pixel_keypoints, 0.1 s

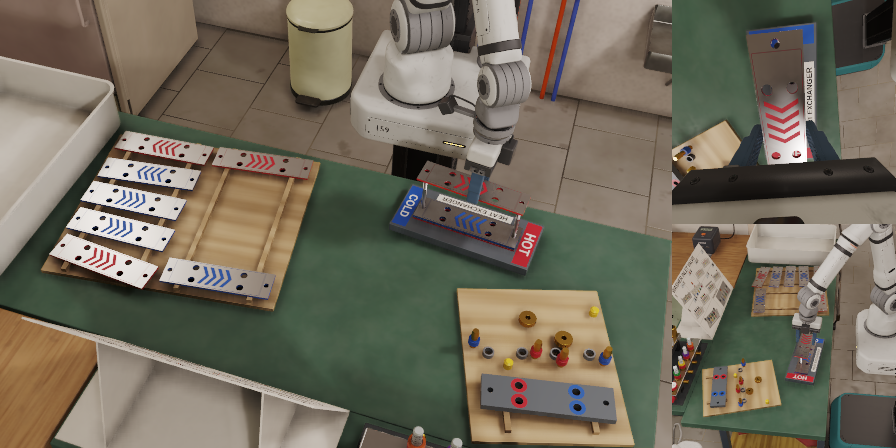R 257 -69 1461, -6 70 71, 42 -63 65, 54. Base. Camera 1156, 0 -68 -74

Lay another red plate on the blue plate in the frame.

R653367503635460506645430499 B500500500
